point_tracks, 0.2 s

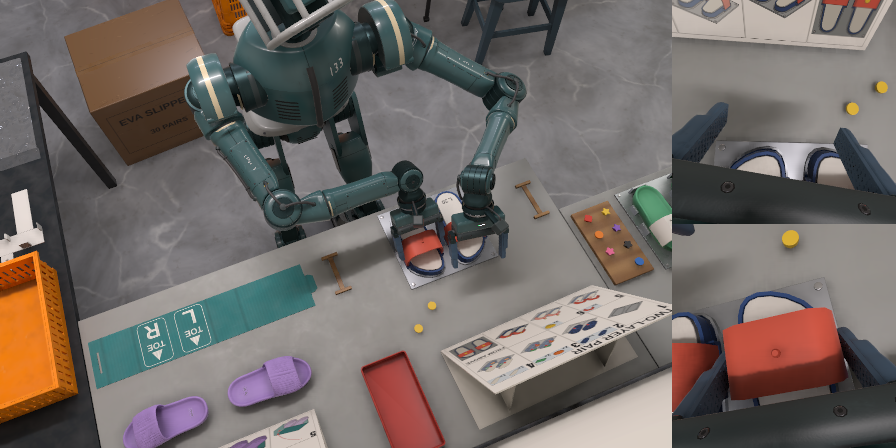R 216 60 1427, 24 82 52, -94 34 -10, 98. L 336 78 1332, 15 83 53, -98 20 -5, 105. Base. Camera 1364, -4 -43 -90
0: (412.4, 206.9, 1.365)
1: (441.8, 238.7, 1.433)
2: (398.7, 254.6, 1.421)
10: (476.9, 213.4, 1.268)
11: (451.8, 261.6, 1.329)
12: (502.9, 250.7, 1.335)
base: (0.000, 0.000, 0.000)

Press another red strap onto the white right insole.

0: (412.1, 210.7, 1.375)
1: (439.0, 242.1, 1.445)
2: (399.9, 256.4, 1.434)
10: (477.6, 214.4, 1.269)
11: (452.4, 262.5, 1.330)
12: (503.4, 251.6, 1.336)
